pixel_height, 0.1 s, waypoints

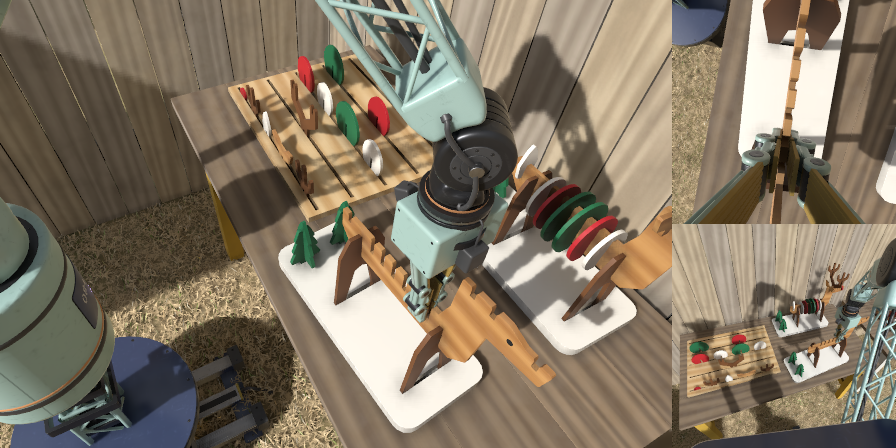R 148 674 406, -1 100 -1, 84 1 55, 7. Base. Camera 875, 1 76 65, 100 -1 0

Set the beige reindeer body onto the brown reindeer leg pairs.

R421307191500500500493 B500500500
